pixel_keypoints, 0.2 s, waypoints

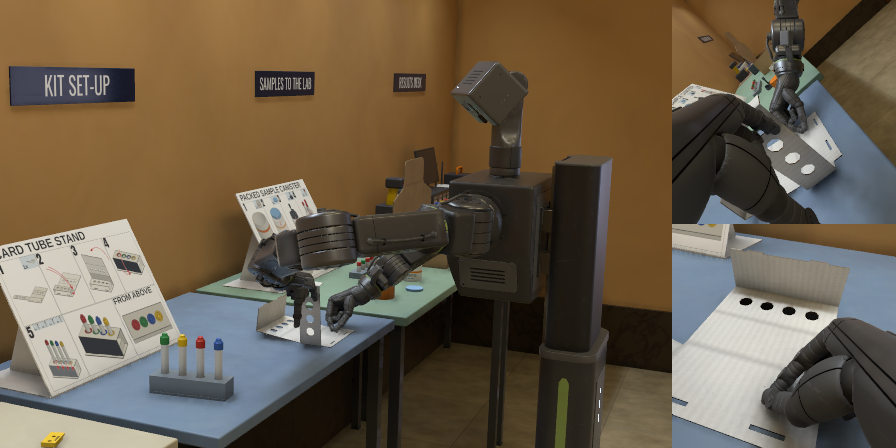R -4 244 2164, -26 88 -40, -91 -9 39, 0, tips 17 34 103, 14 42 103, 6 37 58, -8 34 52, -18 34 47. L -63 182 1957, 11 88 46, -36 47 -80, 61, tips 13 11 103, 13 -89 104, 5 -37 62, -8 -34 55, -18 -33 50. Base. Camera 605, 2 -99 -16

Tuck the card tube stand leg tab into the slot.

R511590500501660500494658500t496500500i500502501m500500500r500500500l500500500 L471553524471639524485609523t500499500i500500500m500500500r500500500l500500499 B500500500
